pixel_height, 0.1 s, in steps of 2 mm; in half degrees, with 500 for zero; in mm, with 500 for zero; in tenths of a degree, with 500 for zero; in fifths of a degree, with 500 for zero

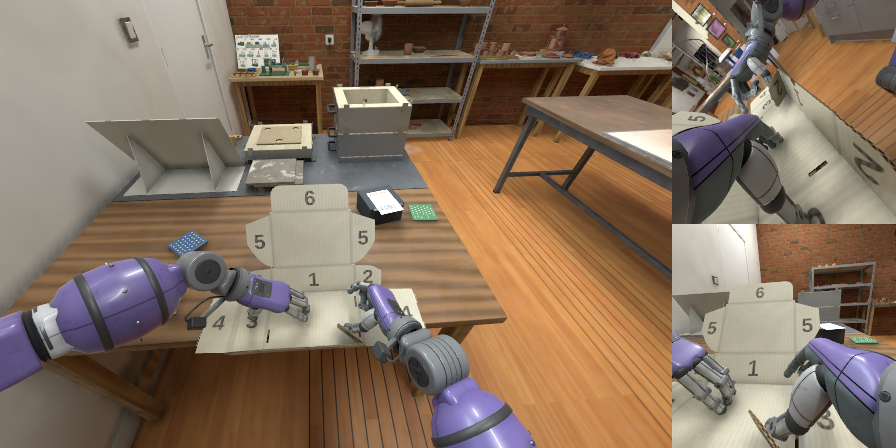R 32 522 305, -62 74 28, 12 -27 96, 42, tips 15 8 124, 15 87 125, 6 43 74, -10 41 66. L -132 557 304, 1 99 15, -100 1 -4, 96, tips 16 10 123, 21 -106 124, 3 -107 125, -13 -107 122. Base. Head -4 42. Camera 1312, 0 67 75, 100 0 0

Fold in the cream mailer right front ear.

R343315392500500500501t501500500i500500500r500500500 L278317374499500501500t501497501i500500500m501500500
